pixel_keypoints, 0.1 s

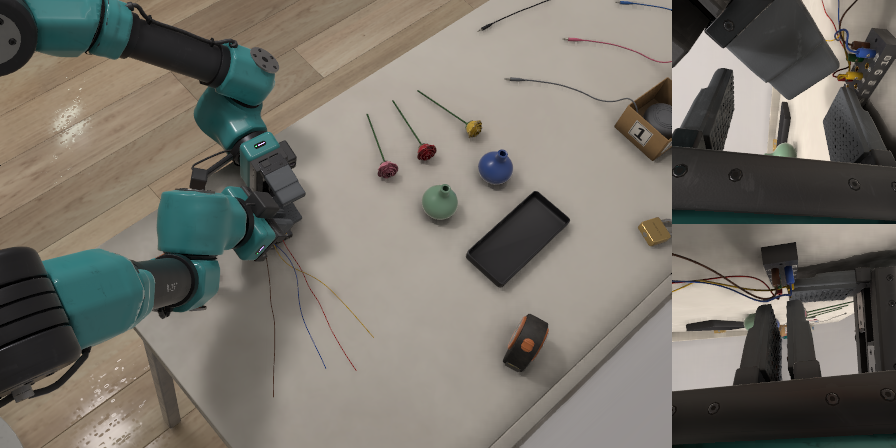R -87 1 1181, 49 3 87, -58 -74 35, 9. L -69 -26 1191, 52 80 -30, -10 41 91, 71. Camera 1860, 11 -49 -86

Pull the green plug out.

R390498503446514502433489503 L410386508449498511452457508
